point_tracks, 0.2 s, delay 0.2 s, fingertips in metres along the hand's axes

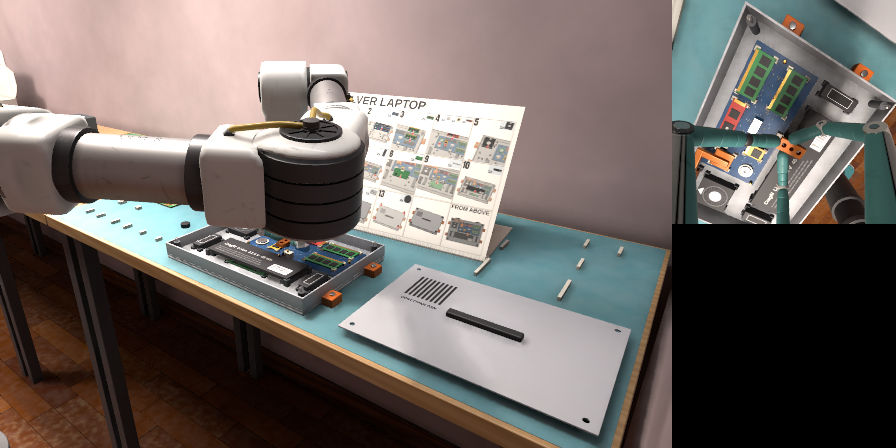R -82 51 882, 1 92 38, -60 31 -74, 14, tips 0 -12 165, 13 6 167, -13 6 167. Base. Camera 418, -1 -92 -39
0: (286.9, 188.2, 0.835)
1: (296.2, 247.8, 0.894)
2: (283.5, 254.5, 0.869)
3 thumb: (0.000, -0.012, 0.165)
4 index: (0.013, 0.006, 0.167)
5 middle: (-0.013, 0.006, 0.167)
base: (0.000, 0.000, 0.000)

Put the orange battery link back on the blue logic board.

0: (283.2, 192.7, 0.846)
1: (289.9, 252.6, 0.900)
2: (282.5, 256.5, 0.886)
3 thumb: (0.000, -0.010, 0.164)
4 index: (0.004, 0.005, 0.163)
5 middle: (-0.004, 0.004, 0.163)
